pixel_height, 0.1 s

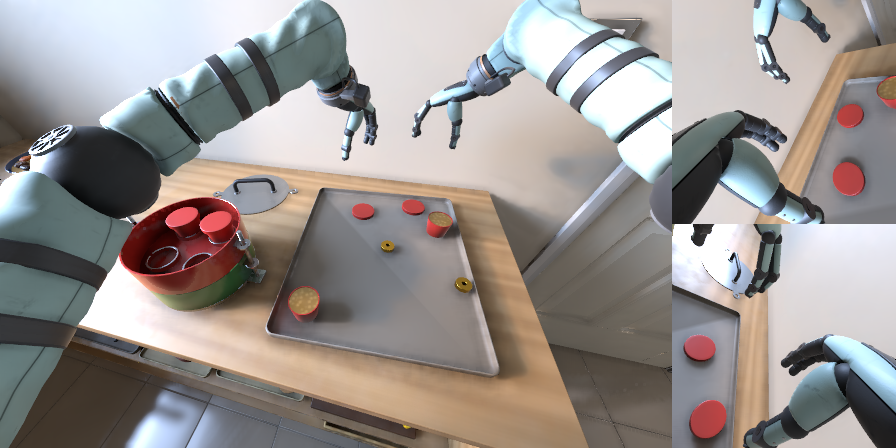R 206 211 486, 0 100 0, -69 0 72, 72, tips 13 -3 104, 18 81 105, 3 81 105. L 42 211 449, -1 100 0, -62 0 -78, 73, tips 12 3 104, 18 -82 105, 3 -82 105. Base. Head 4 29. Camera 414, -1 69 72, 100 2 0

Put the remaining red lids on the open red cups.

R433137202500500500501t500500500i500500500m500500500 L358146201500500500499t500500500i500500500m500500500 B500500500 E500501
